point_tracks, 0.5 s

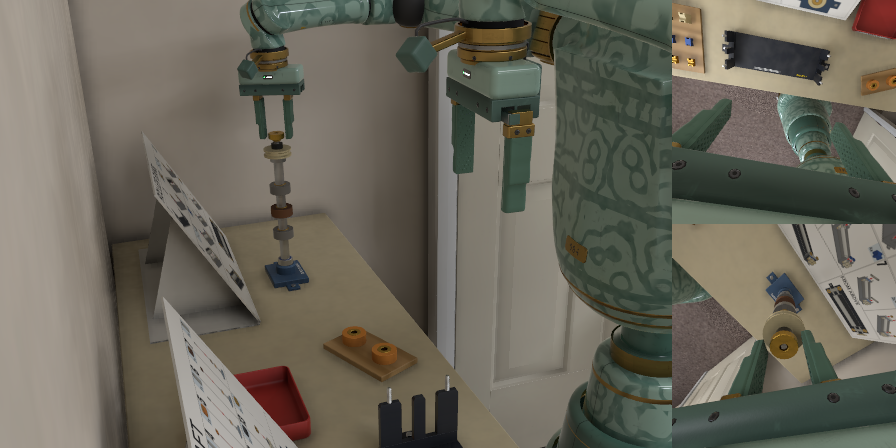R -111 -171 1439, 6 93 38, -98 -1 17, 38. L 149 -45 770, 4 93 38, -24 -36 90, 110. Base. Camera 671, -4 -93 -37
0: (269.4, 65.9, 1.393)
1: (290.4, 130.6, 1.433)
2: (259.8, 130.9, 1.444)
10: (490.5, 56.2, 0.725)
11: (460.6, 159.2, 0.829)
12: (514.8, 199.8, 0.712)
base: (0.000, 0.000, 0.000)

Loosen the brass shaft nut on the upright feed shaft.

0: (269.3, 65.8, 1.393)
1: (286.7, 130.5, 1.435)
2: (263.5, 130.8, 1.442)
10: (490.7, 56.1, 0.725)
11: (460.7, 159.1, 0.829)
12: (514.9, 199.6, 0.712)
